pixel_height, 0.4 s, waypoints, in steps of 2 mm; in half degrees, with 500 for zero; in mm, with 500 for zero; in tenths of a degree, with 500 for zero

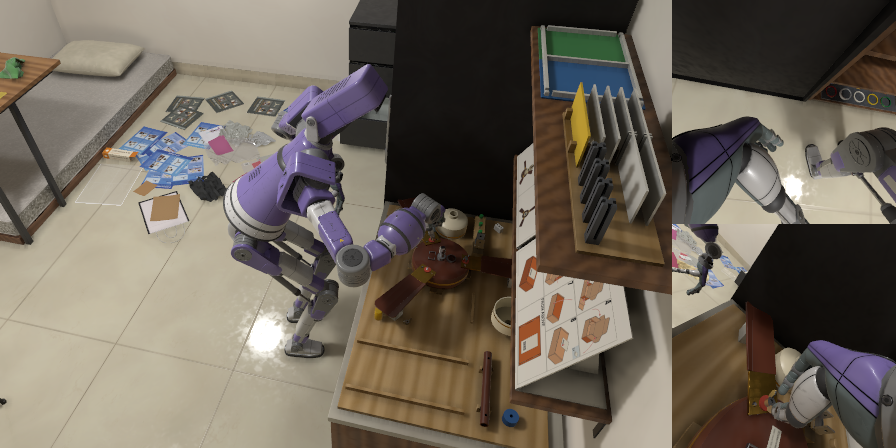R 309 1276 1236, 20 98 -7, 31 0 95, 5, tips 15 32 124, 16 61 126, 7 44 74, -10 40 66. L -59 1661 1751, -59 61 -54, -65 -75 -13, 96, tips 15 12 123, 21 -106 124, 4 -106 125, -13 -107 122. Base. Camera 2181, -1 71 71, 100 1 0

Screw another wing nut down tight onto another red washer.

R432231452499398504501t500500500i499501500m500500500r500500500 L327209260
